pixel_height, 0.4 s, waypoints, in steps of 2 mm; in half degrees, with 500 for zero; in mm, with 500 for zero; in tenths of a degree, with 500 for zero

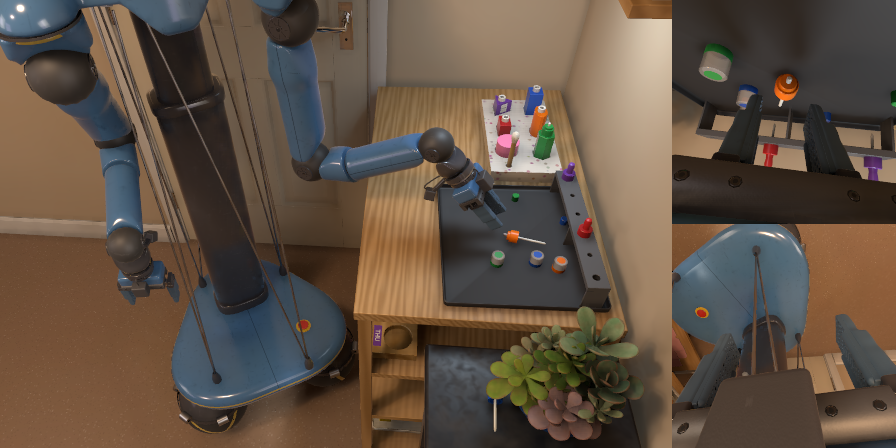R -490 1094 822, -4 99 13, -100 -3 -6, 94. L 317 929 895, 63 74 -24, 34 1 94, 41. Base. Camera 1821, -3 72 69, 100 5 0

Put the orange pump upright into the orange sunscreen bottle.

R153295363 L510232424500500495500
